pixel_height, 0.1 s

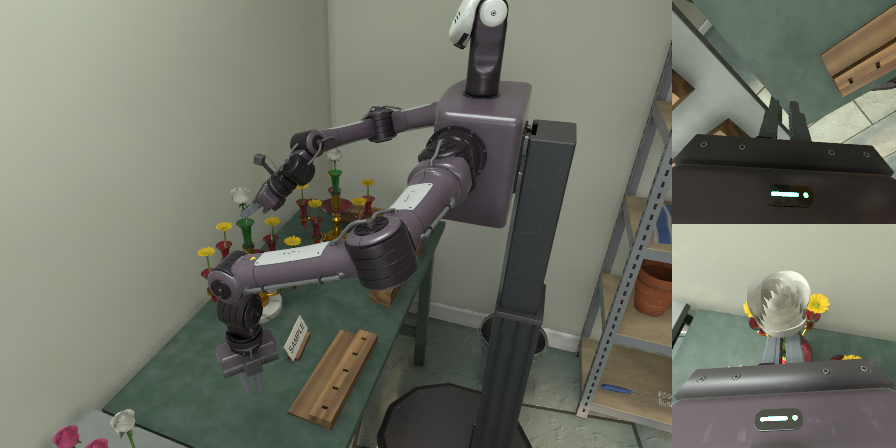R -267 646 1169, -76 65 10, 13 0 99, 4. L -193 793 693, 0 100 0, 90 0 44, 12. Base. Camera 984, -1 51 86, 100 3 0

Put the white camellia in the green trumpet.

R246216324500500500503 L252385191 B500500500
